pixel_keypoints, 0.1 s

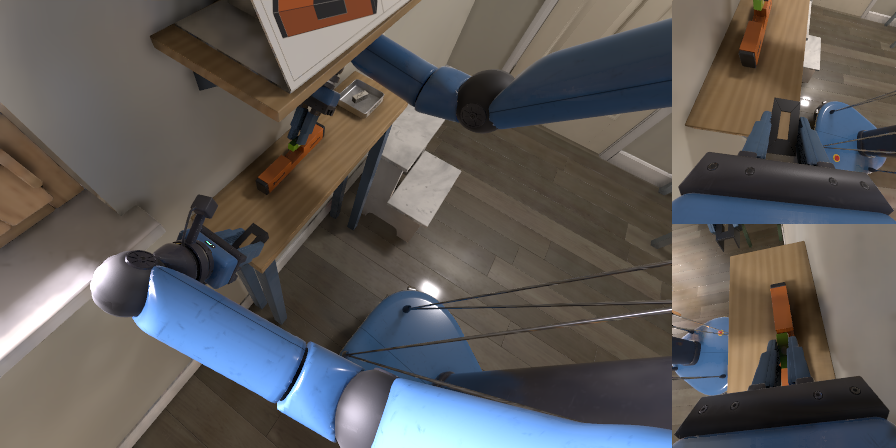R -87 -200 695, -43 82 38, -83 -52 18, 15. L -166 35 561, 32 -15 94, 82 54 -19, 36. Base. Camera 1394, 10 -47 -88

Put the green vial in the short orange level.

R481294498463374500456369497 L362552500420537502401517498 B500500500
